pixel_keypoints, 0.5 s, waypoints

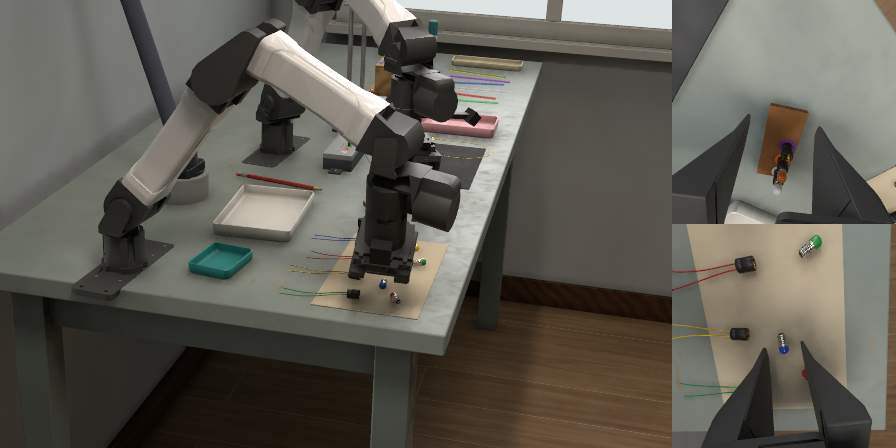R 74 60 1632, -1 76 65, 98 13 -13, 32. L 152 -70 1957, -6 91 40, 27 40 -88, 64. Camera 714, 3 -92 -38

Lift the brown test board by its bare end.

L588348501590459500574434500
